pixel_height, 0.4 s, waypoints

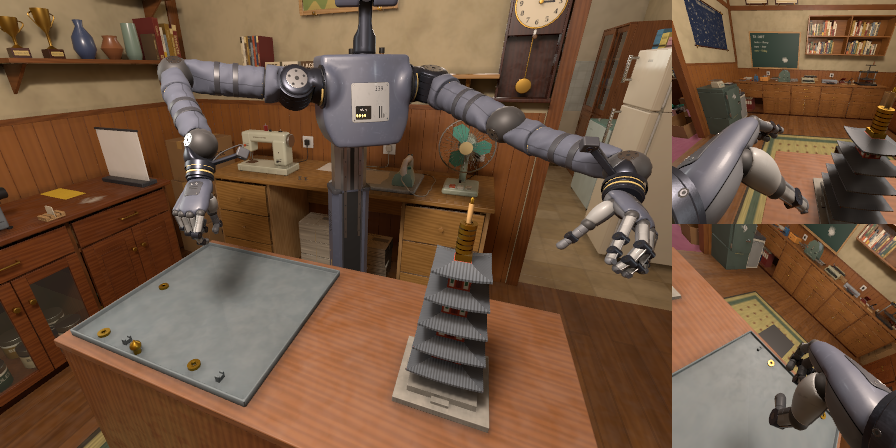R -285 348 667, 11 99 -1, -9 0 -100, 23, tips 16 20 107, 17 73 108, 6 43 74, -10 41 66, -21 39 60. L 419 286 490, -67 71 -21, -1 28 96, 96, tips 15 12 123, 21 -106 124, 4 -106 125, -13 -107 122, -28 -104 102. Base. Camera 580, -1 42 91, 100 1 0

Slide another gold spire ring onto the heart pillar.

R176252165500498502501t500500500i500501500m500500500l500500500 L586251293
